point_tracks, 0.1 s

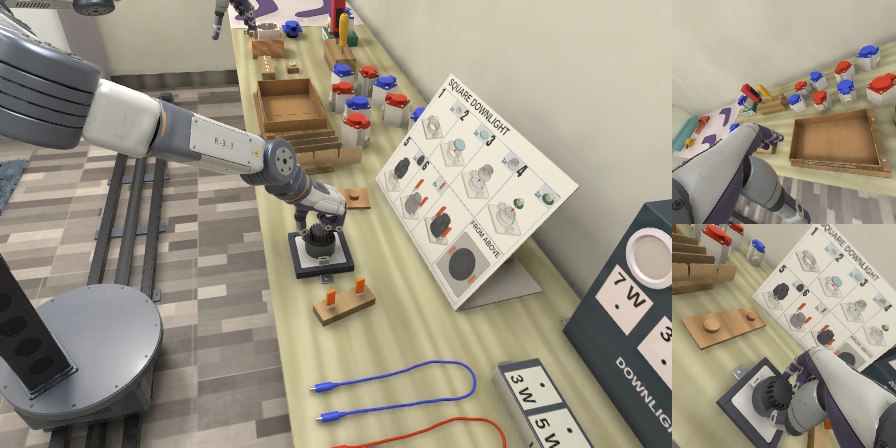R -31 12 883, -5 74 67, 89 -27 37, 28, tips 15 17 124, 15 77 125, 7 44 73, -10 40 64, -22 39 58. L -259 -496 1155, -4 74 67, -68 46 -56, 96, tips 15 12 123, 21 -106 124, 4 -106 125, -13 -107 122, -28 -104 102. Base. Camera 1468, 4 -74 -67
0: (320.9, 179.6, 0.803)
1: (307.7, 232.7, 0.874)
2: (330.1, 225.9, 0.892)
3: (0.015, 0.017, 0.124)
4: (0.015, 0.077, 0.125)
5: (0.007, 0.044, 0.073)
6: (-0.010, 0.040, 0.064)
7: (-0.022, 0.039, 0.058)
10: (228.4, -23.2, 1.075)
11: (214.7, 34.0, 1.123)
12: (251.5, 23.9, 1.188)
13: (0.015, 0.012, 0.123)
14: (0.021, -0.106, 0.124)
15: (0.004, -0.106, 0.125)
16: (-0.013, -0.107, 0.122)
17: (-0.028, -0.104, 0.102)
base: (0.000, 0.000, 0.000)

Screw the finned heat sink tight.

0: (320.9, 179.7, 0.802)
1: (309.6, 234.3, 0.870)
2: (329.8, 224.7, 0.893)
4: (0.015, 0.076, 0.125)
5: (0.007, 0.044, 0.074)
6: (-0.010, 0.040, 0.066)
7: (-0.021, 0.039, 0.059)
10: (228.4, -23.1, 1.075)
11: (214.7, 34.1, 1.123)
12: (251.5, 24.0, 1.188)
